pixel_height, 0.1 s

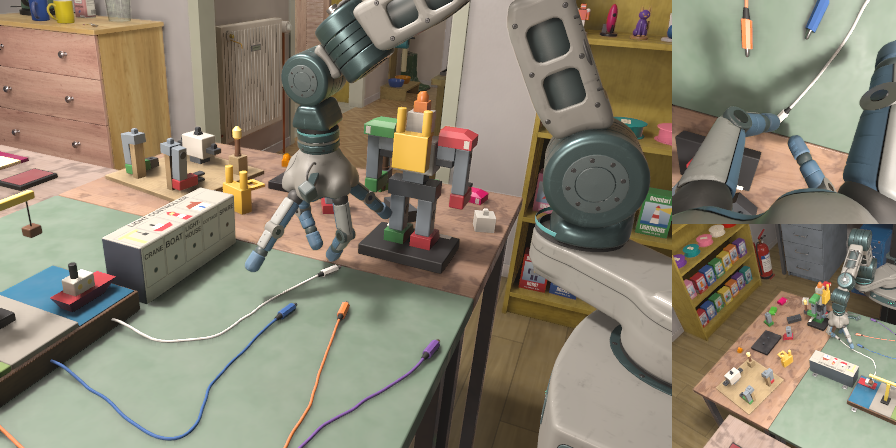R -5 408 821, 7 100 6, -60 0 80, 22, tips 0 -20 157, 124 0 138, 0 20 157, -124 0 138. Base. Camera 460, 1 41 91, 100 -3 0

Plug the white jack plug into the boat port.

R327246048500501500499t500500500i500500500m500500500r500500500
